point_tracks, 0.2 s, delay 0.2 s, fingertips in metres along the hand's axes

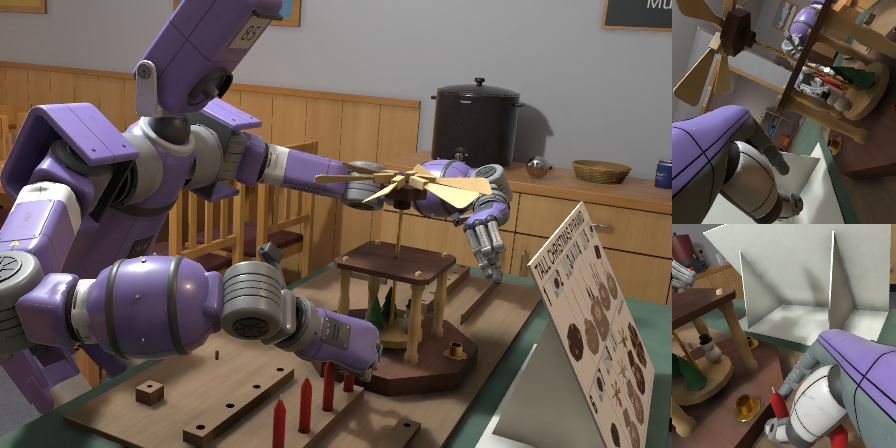R 20 183 944, 5 51 86, 99 9 -11, 13, tips 15 27 125, 15 67 126, 6 44 74, -10 40 66. L 260 82 1155, 17 89 -42, 52 28 81, 13, tips 15 -27 124, 15 -66 126, 6 -44 74, -10 -40 66. Base. Camera 485, 6 -97 -25
0: (346.6, 323.2, 0.842)
1: (337.3, 356.3, 0.946)
2: (361.7, 359.0, 0.943)
3 thumb: (0.015, 0.027, 0.125)
4 index: (0.015, 0.067, 0.126)
5 middle: (0.006, 0.044, 0.074)
6 ring: (-0.010, 0.040, 0.066)
10: (472.9, 208.4, 1.205)
11: (494.5, 274.3, 1.168)
12: (487.8, 270.0, 1.142)
13 thumb: (0.015, -0.027, 0.124)
14 index: (0.015, -0.066, 0.126)
15 middle: (0.006, -0.044, 0.074)
16 ring: (-0.010, -0.040, 0.066)
base: (0.000, 0.000, 0.000)

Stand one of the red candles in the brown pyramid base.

0: (346.6, 323.2, 0.841)
1: (341.1, 356.7, 0.945)
2: (357.8, 358.6, 0.943)
3 thumb: (0.014, 0.034, 0.125)
4 index: (0.015, 0.058, 0.126)
5 middle: (0.007, 0.044, 0.073)
10: (472.9, 208.5, 1.205)
11: (494.4, 274.3, 1.168)
12: (487.8, 270.1, 1.142)
13 thumb: (0.016, -0.027, 0.124)
